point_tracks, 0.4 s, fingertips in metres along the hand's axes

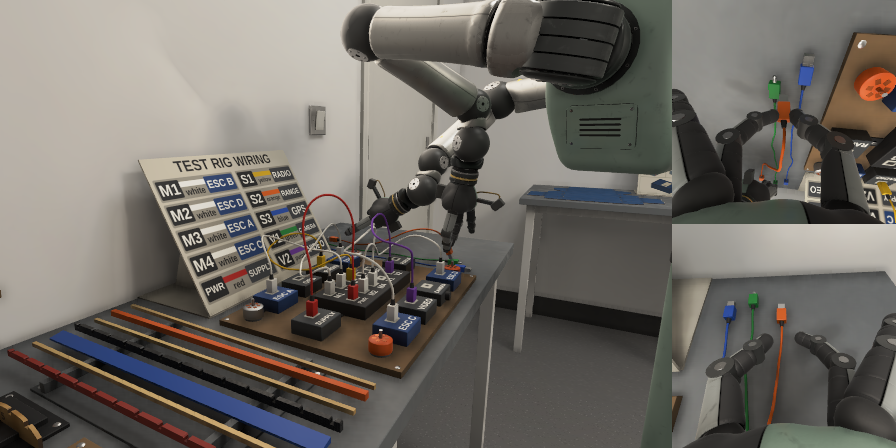R 51 15 1214, -71 42 57, 52 -24 82, 25, tips 0 -22 145, 23 102 129, 0 20 147, -23 103 129. L 266 44 1015, -10 93 36, -52 25 -81, 10, tips 0 15 146, 23 -102 130, 0 -13 144, -23 -103 129. Base. Camera 317, 0 -98 -21
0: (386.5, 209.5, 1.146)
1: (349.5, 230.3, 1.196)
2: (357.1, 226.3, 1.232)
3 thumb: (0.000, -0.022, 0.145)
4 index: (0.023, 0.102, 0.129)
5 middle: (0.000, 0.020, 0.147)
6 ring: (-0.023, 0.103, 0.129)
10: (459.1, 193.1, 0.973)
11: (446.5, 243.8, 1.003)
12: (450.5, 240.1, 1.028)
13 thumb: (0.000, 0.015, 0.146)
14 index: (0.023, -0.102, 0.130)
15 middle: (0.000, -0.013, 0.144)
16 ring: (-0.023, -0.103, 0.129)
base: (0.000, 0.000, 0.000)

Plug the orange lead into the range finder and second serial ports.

0: (371.1, 213.2, 1.172)
1: (335.5, 233.5, 1.222)
2: (343.4, 229.4, 1.259)
10: (459.1, 193.1, 0.973)
11: (447.2, 243.2, 1.007)
12: (449.8, 240.7, 1.024)
13 thumb: (0.000, 0.000, 0.140)
14 index: (0.023, -0.103, 0.129)
15 middle: (0.000, 0.005, 0.136)
